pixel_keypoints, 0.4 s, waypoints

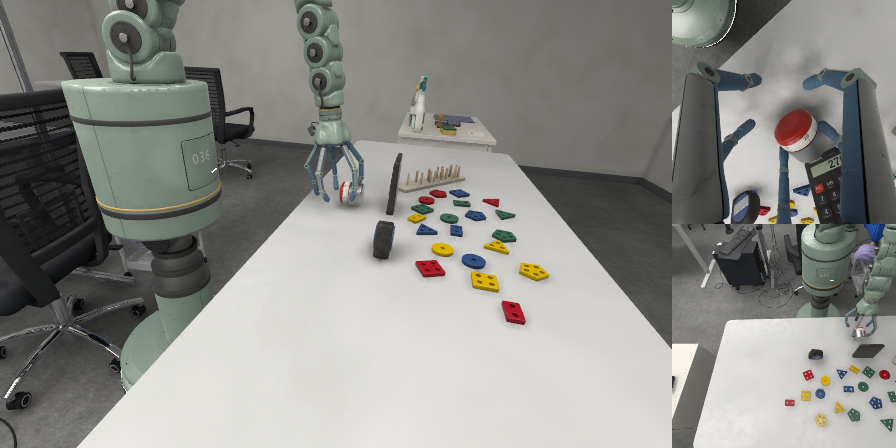R 4 -90 920, 8 90 42, 96 3 -26, 105, tips 0 -57 192, 48 -15 191, 34 47 192, -35 49 192, -47 -15 191. Camera 365, 4 -89 -45

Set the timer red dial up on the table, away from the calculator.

R497376490482441488519441493t500503500i504499500m497496500r504494500l496499500
